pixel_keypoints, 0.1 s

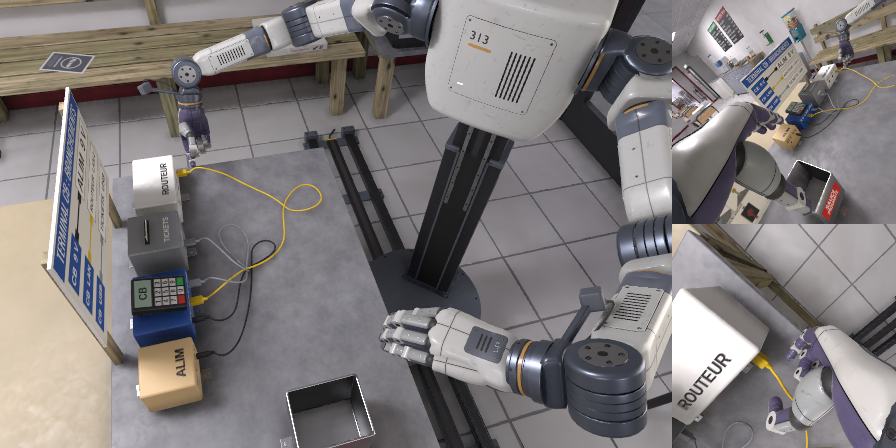R -371 -163 1257, 21 97 -13, -28 19 94, 34, tips 15 14 113, 15 83 117, 6 44 74, -10 40 66, -21 40 59. L 127 162 646, -29 38 88, 82 57 2, 96, tips 15 12 123, 21 -106 124, 4 -106 125, -13 -107 122, -28 -104 102. Base. Camera 1774, 6 -63 -77

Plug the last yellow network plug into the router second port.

R352327482363387485360398490t498495504i500502502m500500501l500500500 L642653500 B500500500
